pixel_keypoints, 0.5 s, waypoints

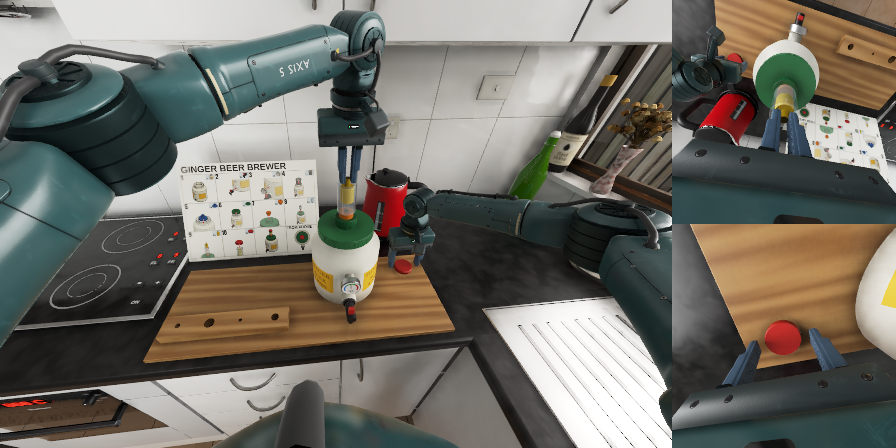R 202 113 666, 0 79 61, -99 6 -8, 69. L 24 -96 447, -1 71 71, -99 7 -9, 11. Base. Camera 534, 0 -79 -61

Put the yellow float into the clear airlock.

R574514514579558512551561513 L515332499504428500516426499 B500500500
